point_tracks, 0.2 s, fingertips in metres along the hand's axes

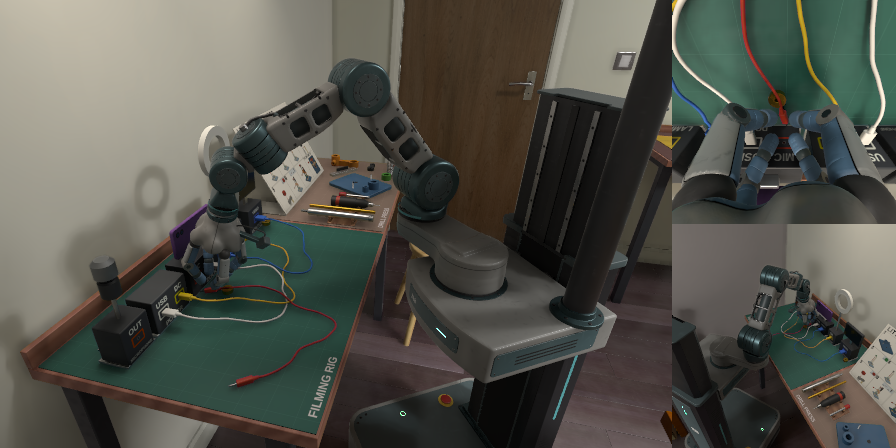R -270 113 898, -27 82 50, -84 6 -55, 28, tips 0 -25 157, 23 0 157, 0 22 158, -24 0 158. Base. Camera 1361, 0 -89 -46
0: (218.5, 230.1, 0.837)
1: (222.4, 273.2, 0.911)
2: (200.2, 276.0, 0.884)
3 thumb: (0.000, -0.025, 0.157)
4 index: (0.023, 0.000, 0.157)
5 middle: (0.000, 0.022, 0.158)
6 ring: (-0.024, 0.000, 0.158)
base: (0.000, 0.000, 0.000)

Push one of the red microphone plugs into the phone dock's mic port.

0: (218.9, 224.8, 0.833)
1: (231.6, 269.4, 0.907)
2: (203.6, 274.7, 0.876)
3 thumb: (0.000, -0.030, 0.157)
4 index: (0.030, 0.000, 0.158)
5 middle: (0.000, 0.030, 0.158)
6 ring: (-0.030, 0.000, 0.157)
